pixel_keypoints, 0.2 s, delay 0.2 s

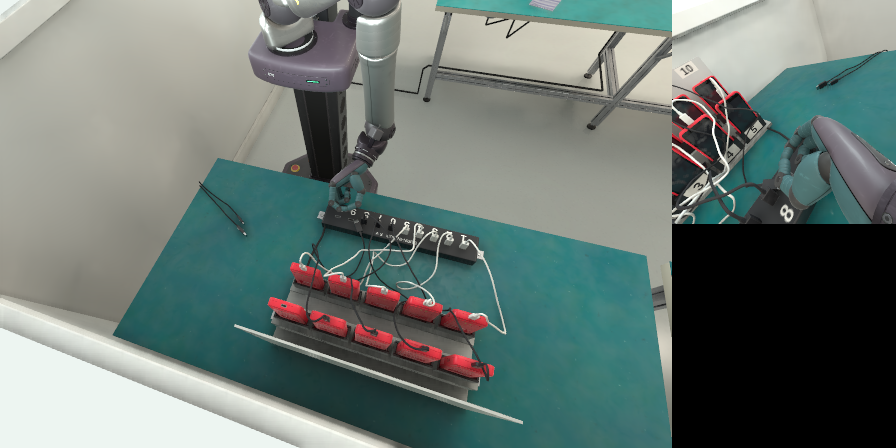R 32 -28 787, 15 99 2, -99 15 3, 0, tips 17 42 106, 19 53 108, 6 44 68, -9 41 61, -21 40 55. Base. Camera 754, -6 -45 -89

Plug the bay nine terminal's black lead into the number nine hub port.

R491419481516478496507486490t499486502i498514501m500500504r499500501l500500502 B500500500
